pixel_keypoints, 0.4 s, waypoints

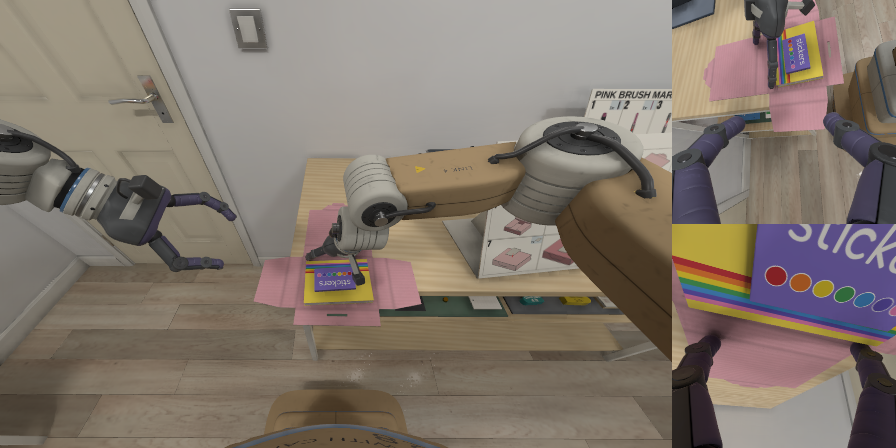R 2 65 562, -15 25 96, -95 22 -21, 123, tips 0 -68 148, 0 72 147. L -196 24 384, 64 37 67, 0 88 -48, 73, tips 0 45 146, 0 -45 147. Base. Head 0 46. Camera 468, 0 -69 -72

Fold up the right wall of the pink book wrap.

R518487378536511403471514397t500495498i500501500 L298476498t500500500i500500500 B500500500 E501500
